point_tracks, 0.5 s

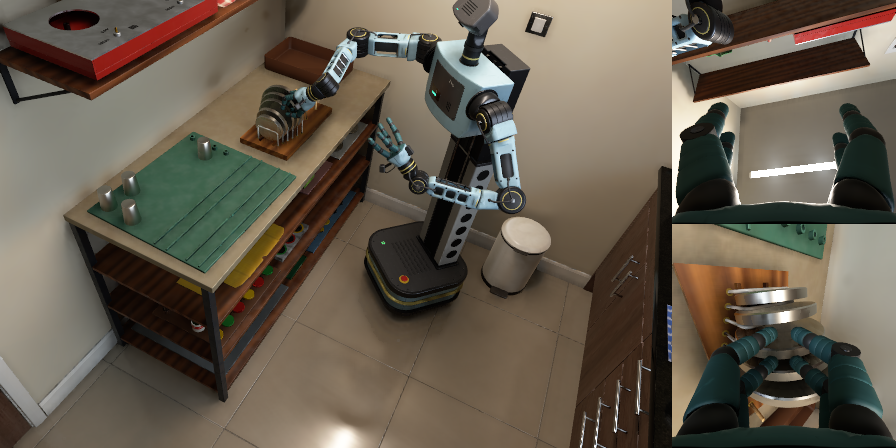R -185 -450 1953, -70 22 68, -57 -75 -34, 13, tips 19 -14 131, 19 15 131, -19 14 131, -19 -15 131. L 147 -307 1657, -62 -75 -25, -31 52 -80, 112, tips 19 66 131, 19 -66 131, -19 -66 131, -19 66 131. Base. Camera 2128, 10 -69 -72
0: (307.8, 95.1, 1.871)
1: (289.9, 110.8, 1.958)
2: (284.8, 103.9, 1.947)
3: (0.019, -0.014, 0.131)
4: (0.019, 0.015, 0.131)
5: (-0.019, 0.014, 0.131)
6: (-0.019, -0.015, 0.131)
10: (400.8, 158.4, 1.687)
11: (374.7, 137.7, 1.604)
12: (384.1, 122.9, 1.709)
13: (0.019, 0.066, 0.131)
14: (0.019, -0.066, 0.131)
15: (-0.019, -0.066, 0.131)
16: (-0.019, 0.066, 0.131)
base: (0.000, 0.000, 0.000)

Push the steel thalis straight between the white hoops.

0: (308.6, 94.4, 1.875)
1: (290.7, 110.2, 1.962)
2: (285.6, 103.2, 1.951)
10: (400.8, 158.4, 1.687)
11: (374.7, 137.8, 1.604)
12: (384.1, 122.9, 1.709)
